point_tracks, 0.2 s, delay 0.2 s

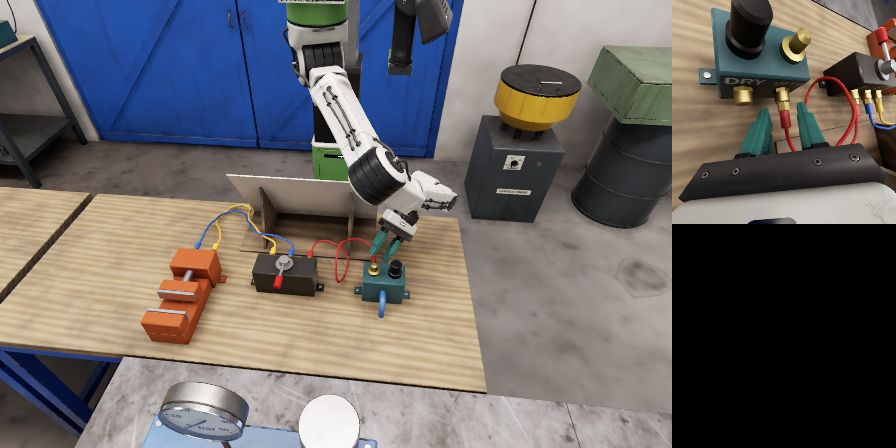R 125 87 1118, -52 85 8, -82 -47 -32, 36. Base. Camera 900, -1 -73 -68
0: (401.1, 217.5, 1.108)
1: (386.4, 257.8, 1.127)
2: (371.0, 249.1, 1.110)
base: (0.000, 0.000, 0.000)

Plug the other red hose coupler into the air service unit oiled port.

0: (417.4, 201.5, 1.062)
1: (411.0, 247.8, 1.083)
2: (382.4, 233.6, 1.055)
